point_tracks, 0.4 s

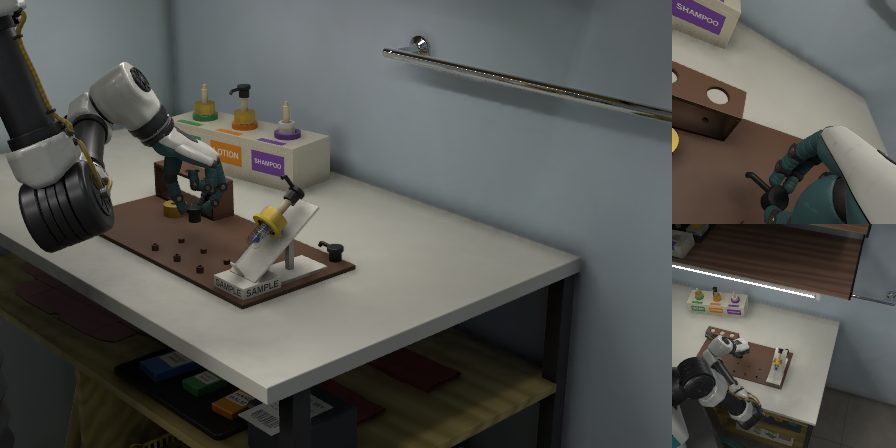R -224 -32 1783, 0 94 35, 94 -12 33, 17, tips 15 28 124, 24 59 125, 6 61 125, -10 40 61, -21 40 55. Base. Camera 1469, 0 -94 -35
0: (190.5, 130.5, 1.741)
1: (182.6, 204.6, 1.777)
2: (205.5, 201.8, 1.789)
3: (0.015, 0.028, 0.124)
4: (0.024, 0.059, 0.125)
5: (0.006, 0.061, 0.125)
6: (-0.010, 0.040, 0.061)
7: (-0.021, 0.040, 0.055)
base: (0.000, 0.000, 0.000)

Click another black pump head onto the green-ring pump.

0: (219.9, 86.0, 1.772)
1: (216.6, 159.8, 1.808)
2: (228.3, 157.2, 1.821)
3: (0.016, 0.041, 0.120)
4: (0.023, 0.053, 0.123)
5: (0.006, 0.056, 0.122)
6: (-0.010, 0.040, 0.059)
7: (-0.021, 0.040, 0.053)
